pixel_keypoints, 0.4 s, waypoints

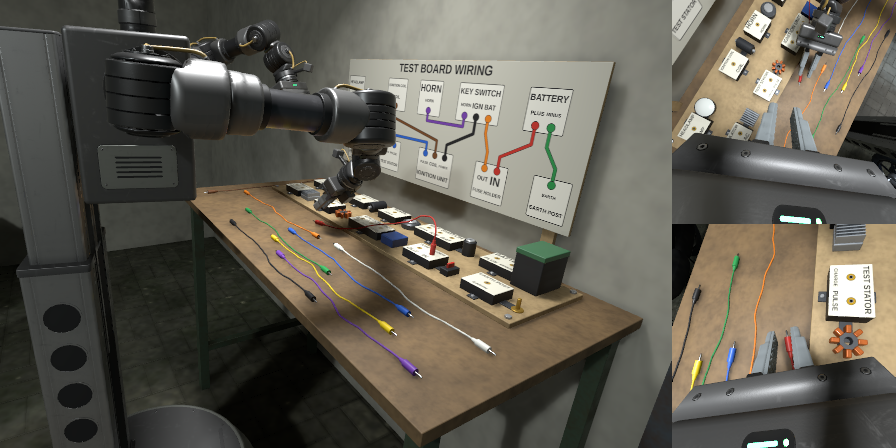R -42 -55 1223, -57 49 65, 65 -21 73, 20. L -104 -314 1297, 34 94 -4, -64 20 -74, 20. Base. Camera 415, 6 -94 -33

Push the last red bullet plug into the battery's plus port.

R508459511479495511488491511 L452291500462346502469345497 B500500500
